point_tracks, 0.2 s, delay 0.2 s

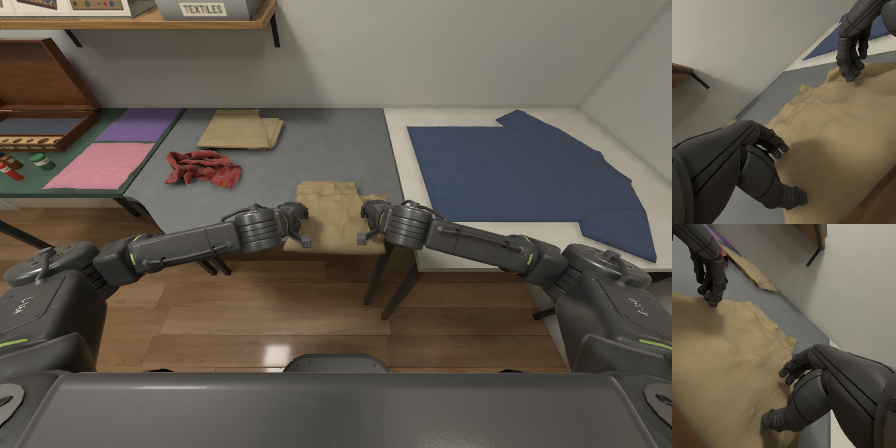R 84 2 595, -8 46 89, -18 -88 44, 47, tips 13 9 106, 18 70 107, 3 67 107, -11 66 104, -25 68 93. L -91 7 594, 9 46 88, -17 88 -44, 50, tips 12 -9 105, 18 -72 106, 3 -71 106, -11 -67 103, -24 -70 93. Base. Head 0 54. Camera 534, 0 -58 -81
0: (378.3, 198.7, 0.489)
1: (369.8, 235.0, 0.581)
2: (363.8, 212.9, 0.610)
3: (0.013, 0.009, 0.106)
4: (0.018, 0.070, 0.107)
5: (0.003, 0.067, 0.107)
6: (-0.011, 0.066, 0.104)
7: (-0.025, 0.068, 0.093)
10: (287.9, 201.0, 0.487)
11: (297.2, 237.7, 0.578)
12: (303.6, 214.2, 0.609)
13: (0.012, -0.009, 0.105)
14: (0.018, -0.072, 0.106)
15: (0.003, -0.071, 0.106)
16: (-0.011, -0.067, 0.103)
17: (-0.024, -0.070, 0.093)
base: (0.000, 0.000, 0.000)
head: (0.002, 0.950)

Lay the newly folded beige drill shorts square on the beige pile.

0: (389.3, 209.0, 0.459)
1: (371.5, 237.1, 0.567)
2: (366.9, 206.0, 0.582)
3: (0.013, 0.003, 0.105)
4: (0.018, 0.076, 0.106)
5: (0.003, 0.076, 0.105)
6: (-0.011, 0.077, 0.102)
7: (-0.023, 0.077, 0.091)
10: (277.2, 211.2, 0.457)
11: (295.9, 238.9, 0.564)
12: (300.2, 207.5, 0.579)
13: (0.012, -0.002, 0.104)
14: (0.018, -0.076, 0.106)
15: (0.003, -0.077, 0.105)
16: (-0.011, -0.077, 0.102)
17: (-0.023, -0.078, 0.090)
